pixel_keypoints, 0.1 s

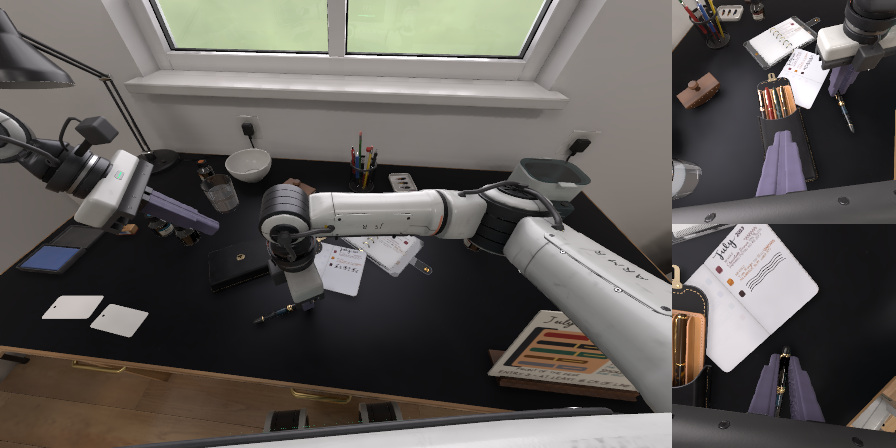R -64 161 479, 0 67 74, 39 68 -62, 14. L -247 5 439, 55 41 73, 32 71 -63, 0. Base. Camera 483, 0 -67 -74

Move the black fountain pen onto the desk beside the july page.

R463568503466597510473626495 L301457500374510496374496504 B500500500
